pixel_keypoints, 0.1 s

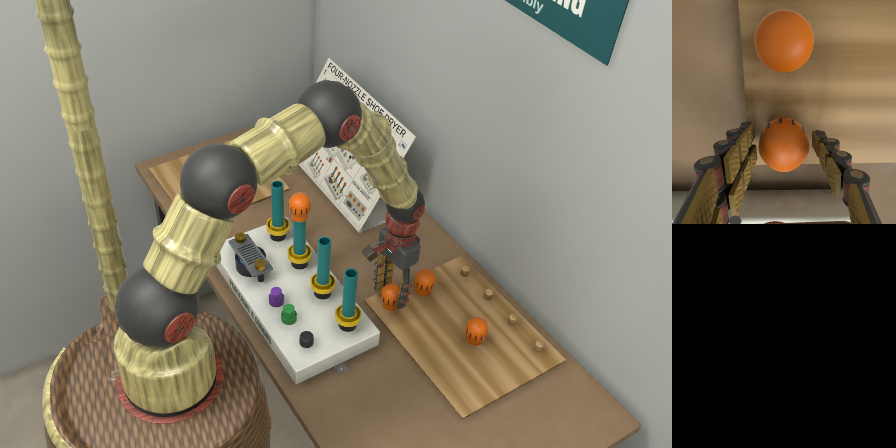R 134 159 1791, -5 73 68, 55 59 -60, 60. Base. Camera 2144, 4 -73 -69

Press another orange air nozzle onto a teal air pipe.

R559548502547589499562613505 B500500500
